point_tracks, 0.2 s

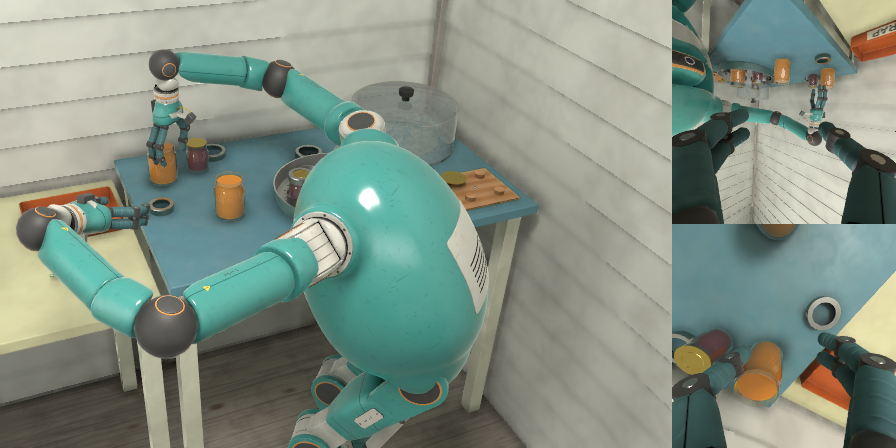R -416 -181 1930, -5 83 56, -47 47 -74, 73, tips 0 -46 145, 12 45 147, -12 45 147. L -414 -33 1481, 33 -18 93, -93 -24 28, 77, tips 0 47 146, 12 -46 146, -12 -47 146. Base. Camera 1058, 5 -83 -55
0: (166.9, 108.2, 1.863)
1: (181.8, 144.2, 1.964)
2: (158.5, 159.1, 1.895)
3: (0.000, -0.046, 0.145)
4: (0.012, 0.045, 0.147)
5: (-0.012, 0.045, 0.147)
10: (82.2, 216.4, 1.370)
11: (100.4, 200.3, 1.495)
12: (142.8, 211.7, 1.468)
13: (0.000, 0.047, 0.146)
14: (0.012, -0.046, 0.146)
15: (-0.012, -0.047, 0.146)
base: (0.000, 0.000, 0.000)

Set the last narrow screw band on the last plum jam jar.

0: (159.6, 126.4, 1.843)
1: (168.4, 160.8, 1.948)
2: (157.4, 179.1, 1.870)
4: (0.012, 0.046, 0.147)
10: (82.0, 216.4, 1.370)
11: (100.3, 200.3, 1.495)
12: (142.7, 211.7, 1.467)
13: (0.000, 0.048, 0.146)
14: (0.012, -0.047, 0.146)
